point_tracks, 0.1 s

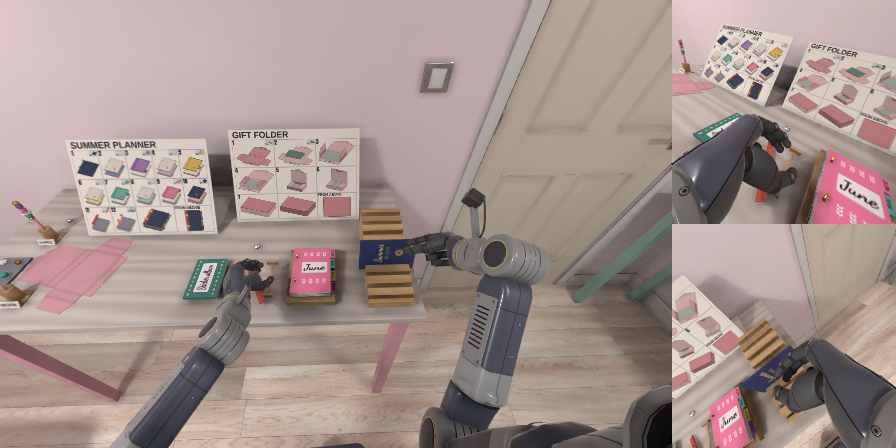R 172 55 626, -76 18 63, 60 -18 78, 11, tips 14 34 124, 24 60 125, 6 60 125, -10 40 66, -21 39 59. L -185 127 699, 43 1 90, 75 55 -36, 30, tips 15 -24 124, 24 -69 125, 7 -70 125, -10 -40 66, -21 -39 60. Base. Camera 664, 0 -71 -70
0: (465.5, 239.6, 0.550)
1: (407.5, 248.5, 0.614)
2: (412.7, 245.2, 0.638)
3: (0.014, 0.034, 0.124)
4: (0.024, 0.060, 0.125)
5: (0.006, 0.060, 0.125)
6: (-0.010, 0.040, 0.066)
7: (-0.021, 0.039, 0.059)
10: (225.5, 281.1, 0.590)
11: (269.2, 278.5, 0.689)
12: (256.3, 266.5, 0.708)
13: (0.015, -0.024, 0.124)
14: (0.024, -0.069, 0.125)
15: (0.007, -0.070, 0.125)
16: (-0.010, -0.040, 0.066)
17: (-0.021, -0.039, 0.060)
base: (0.000, 0.000, 0.000)

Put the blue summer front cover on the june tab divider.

0: (477.5, 232.3, 0.563)
1: (419.7, 245.6, 0.621)
2: (423.2, 240.7, 0.646)
3: (0.014, 0.035, 0.124)
6: (-0.010, 0.040, 0.065)
10: (225.5, 281.1, 0.590)
11: (269.1, 278.5, 0.689)
12: (256.3, 266.6, 0.707)
13: (0.015, -0.025, 0.124)
14: (0.023, -0.069, 0.125)
16: (-0.010, -0.040, 0.065)
17: (-0.021, -0.039, 0.059)
